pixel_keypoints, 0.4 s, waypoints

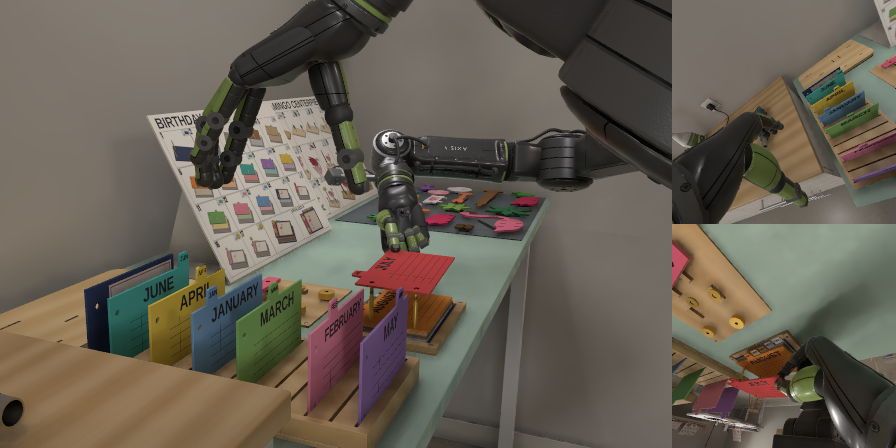R 89 40 1039, -4 31 -95, 16 94 30, 0, tips 15 41 124, 16 53 125, 7 45 62, -10 43 56, -22 41 51. L -40 -40 565, -2 97 23, 96 8 -27, 96, tips 15 12 123, 21 -106 124, 4 -106 125, -13 -107 122, -28 -104 102. Base. Camera 331, 2 -97 -23

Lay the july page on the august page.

R555518504556548504558567504t505525489i505476487m500499501r500499500l501500500 L451197499519433499386419499 B500500500
